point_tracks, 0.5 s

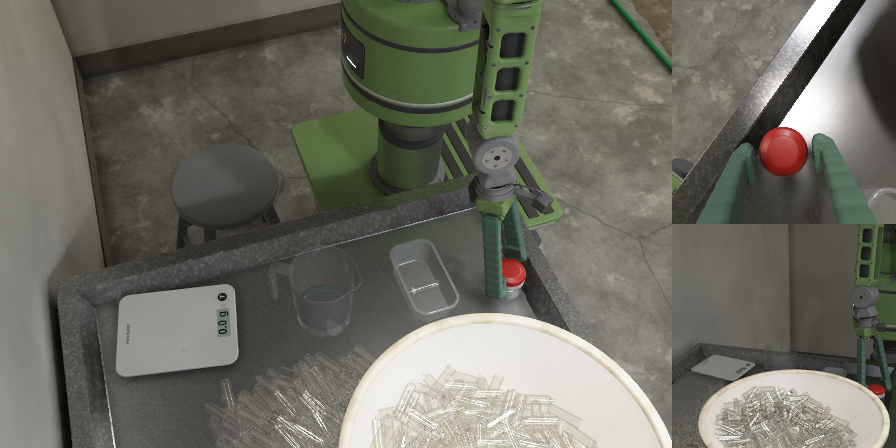R 321 87 1392, 23 68 70, -50 70 -51, 74. Camera 1226, -1 -60 -80
0: (500.3, 226.2, 1.309)
1: (514.4, 251.3, 1.416)
2: (495.3, 287.6, 1.368)

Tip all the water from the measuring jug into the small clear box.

0: (493.1, 210.4, 1.269)
1: (508.6, 238.0, 1.375)
2: (489.9, 273.9, 1.328)
